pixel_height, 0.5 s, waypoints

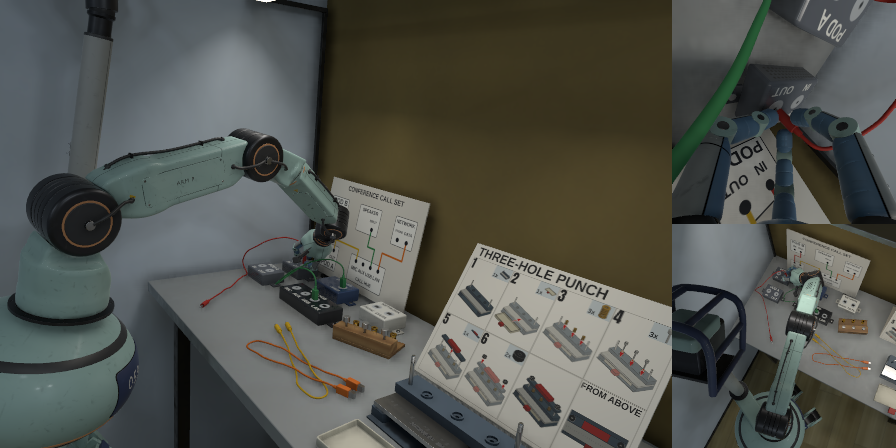R -58 475 1503, -31 64 70, -30 -76 57, 16, tips 0 -15 146, 14 8 147, -14 8 147. Base. Camera 539, 2 23 97, 100 -7 0

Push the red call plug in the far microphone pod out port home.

R305253076490500496501t500500500i500500500m500500500 B500500500
